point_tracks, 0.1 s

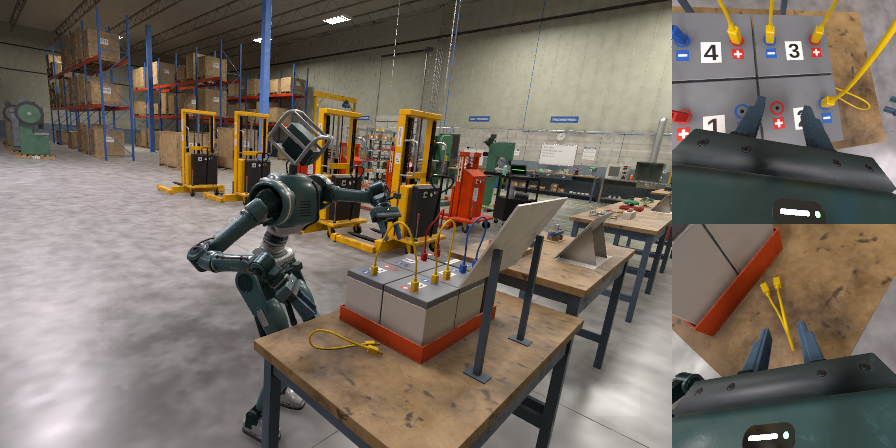R -79 271 1175, 71 70 11, -6 22 -97, 36. L 216 48 1413, 24 89 -38, -89 5 -45, 50. Base. Camera 665, 7 -97 -22
0: (282.7, 282.9, 1.162)
1: (311.2, 304.7, 1.203)
2: (309.0, 312.6, 1.148)
10: (382.6, 208.1, 1.459)
11: (384.1, 236.4, 1.398)
12: (399.3, 235.1, 1.429)
base: (0.000, 0.000, 0.000)

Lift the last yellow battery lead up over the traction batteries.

0: (279.3, 284.5, 1.158)
1: (307.8, 306.4, 1.200)
2: (305.6, 314.5, 1.145)
10: (382.5, 208.1, 1.459)
11: (384.0, 236.4, 1.398)
12: (399.2, 235.1, 1.430)
